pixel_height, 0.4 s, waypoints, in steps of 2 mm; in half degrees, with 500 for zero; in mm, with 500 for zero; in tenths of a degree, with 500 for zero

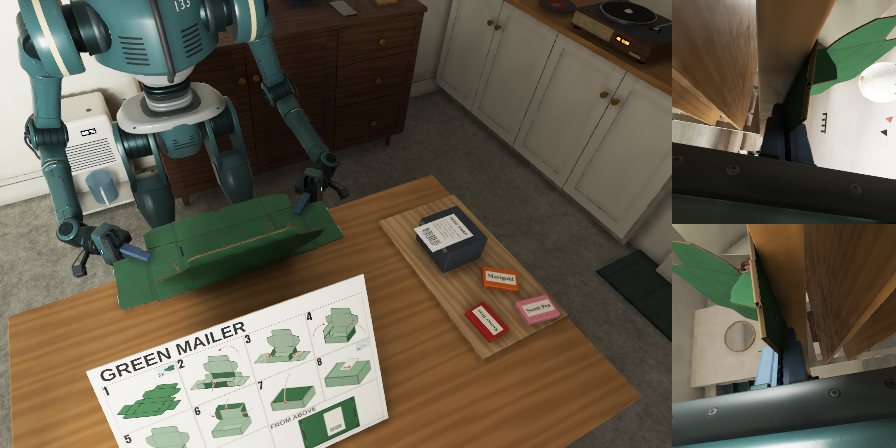R -418 867 666, 94 0 -35, 0 100 -1, 2. L -68 867 826, -35 -1 -94, -1 -100 1, 2. Base. Camera 1688, 3 74 67, 100 -4 0

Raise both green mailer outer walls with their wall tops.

R145253417491500521498 L297208418511499479498 B500500500
